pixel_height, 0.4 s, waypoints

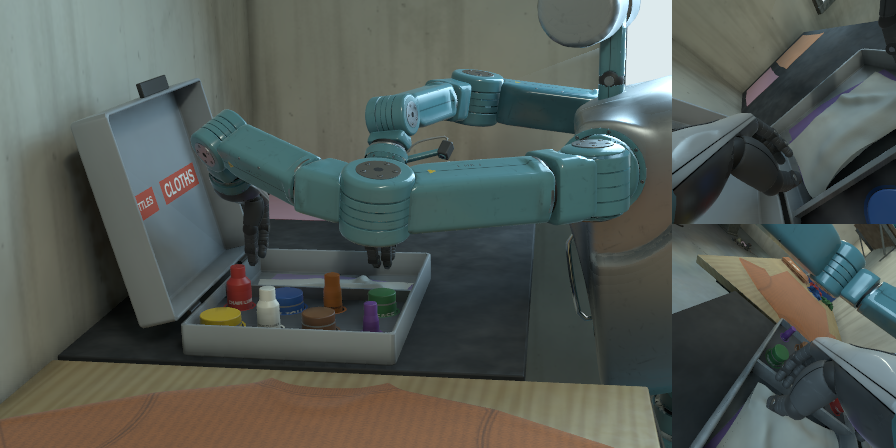R 61 458 1539, 0 100 0, -30 0 -95, 23, tips 15 28 125, 21 66 125, 4 65 125. L -140 458 1579, 0 100 0, -13 0 -99, 22, tips 15 -28 125, 21 -66 126, 4 -65 126. Base. Camera 540, -1 25 97, 100 3 0

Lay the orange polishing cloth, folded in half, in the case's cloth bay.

R388218132500500500501t500500500i500500500m500500500 L258216132500500500499t500500500i500500500m500500500 B500500500
